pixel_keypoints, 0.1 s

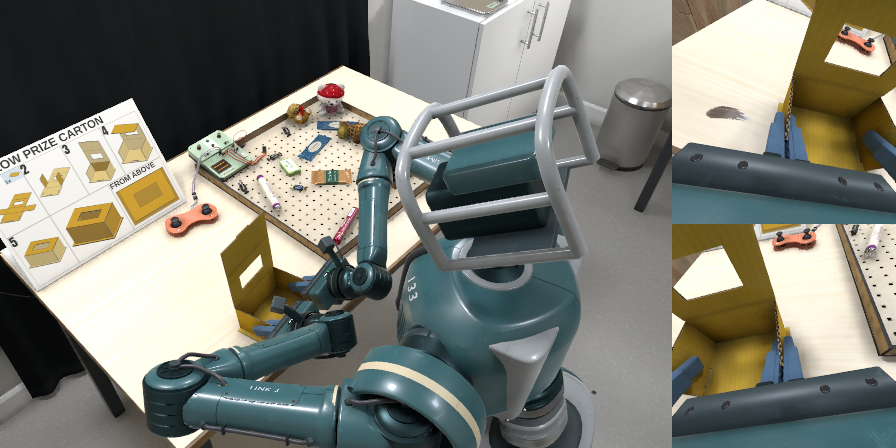R -84 129 1199, -72 11 69, 50 -60 62, 2. L -147 206 1117, -72 10 69, 51 -60 62, 2. Base. Camera 1712, -1 -72 -69

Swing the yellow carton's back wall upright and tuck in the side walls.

R501590503458595503462587500 L468660502428651500424659503 B500500500
